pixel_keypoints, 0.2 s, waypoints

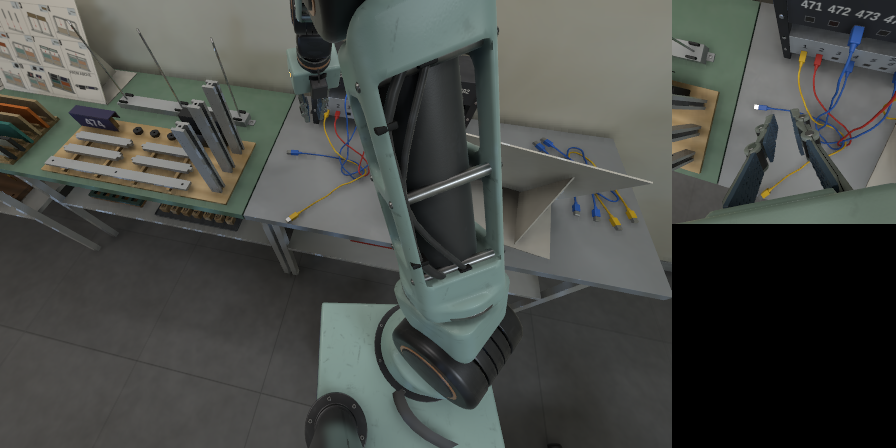R -57 -283 695, -9 17 98, 96 -25 13, 23. Base. Camera 1406, 0 -49 -87

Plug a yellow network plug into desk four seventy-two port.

R481318507467371493480359506 B500500500
